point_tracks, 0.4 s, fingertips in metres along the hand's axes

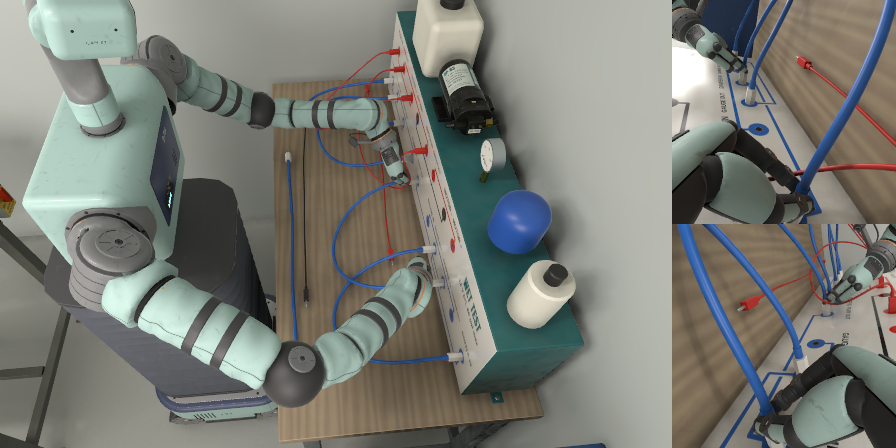R 210 130 1041, 54 44 71, -6 -82 56, 0, tips 18 29 105, 16 46 106, 6 38 53. L 182 -113 1207, 55 40 74, -18 -81 56, 1, tips 16 -28 105, 16 -45 106, 6 -38 53. Base. Camera 1011, 0 -57 -82
0: (405.0, 260.1, 0.955)
1: (429.0, 284.7, 1.035)
2: (427.5, 276.8, 1.047)
3 thumb: (0.018, 0.029, 0.105)
4 index: (0.016, 0.046, 0.106)
5 middle: (0.006, 0.038, 0.053)
10: (383.2, 156.8, 1.119)
11: (403.7, 176.8, 1.213)
12: (405.8, 182.9, 1.201)
13 thumb: (0.016, -0.028, 0.105)
14 index: (0.016, -0.045, 0.106)
15 middle: (0.006, -0.038, 0.053)
base: (0.000, 0.000, 0.000)

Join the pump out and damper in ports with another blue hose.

0: (401.8, 260.6, 0.958)
1: (426.0, 285.3, 1.038)
2: (424.5, 277.4, 1.049)
3 thumb: (0.014, 0.046, 0.099)
4 index: (0.017, 0.028, 0.099)
10: (381.3, 158.0, 1.121)
11: (401.9, 178.0, 1.215)
12: (403.9, 183.7, 1.204)
13 thumb: (0.014, -0.045, 0.099)
14 index: (0.016, -0.030, 0.099)
15 middle: (0.006, -0.037, 0.053)
base: (0.001, 0.000, 0.000)
